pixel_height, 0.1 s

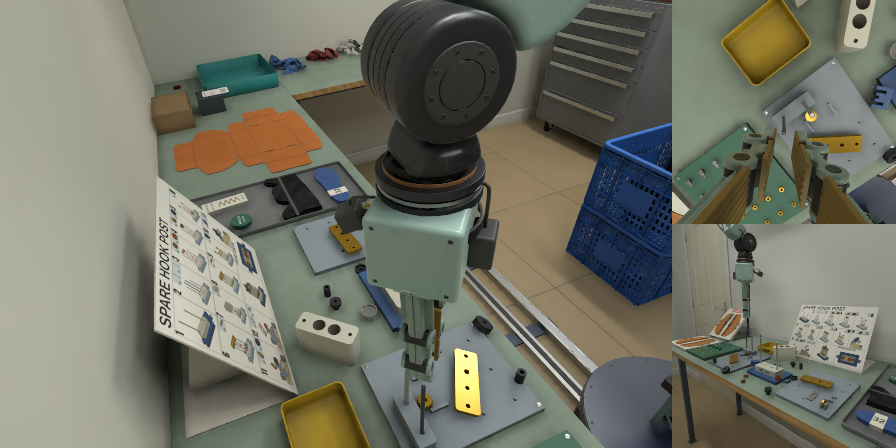R 70 430 288, 3 100 -2, 40 0 91, 20. Base. Camera 647, -5 61 79, 100 8 0

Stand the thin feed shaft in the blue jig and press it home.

R422354214500503500500 B500500500
